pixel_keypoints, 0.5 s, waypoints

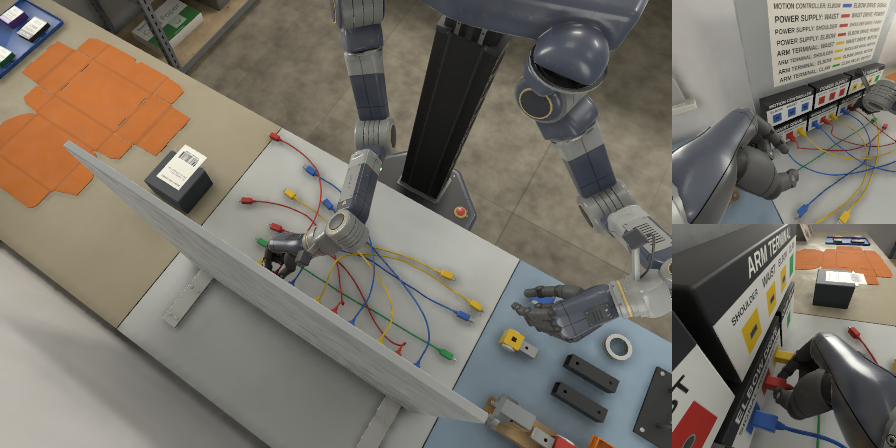R -142 116 1013, -32 76 56, -80 -53 26, 0, tips 13 37 123, 16 59 126, 7 45 63, -10 43 56, -22 42 51. L 339 137 783, -48 -2 88, 73 -55 39, 12, tips 14 -28 124, 15 -66 126, 6 -43 74, -10 -40 66, -22 -39 60. Base. Camera 1056, -3 -38 -92

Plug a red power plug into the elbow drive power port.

R452515503443578501434567503t501496500i500503500m500500500r500500500l501499500 L733620520674596516666609519t500501499i500500500m500500500r500500500l501500499 B501500500
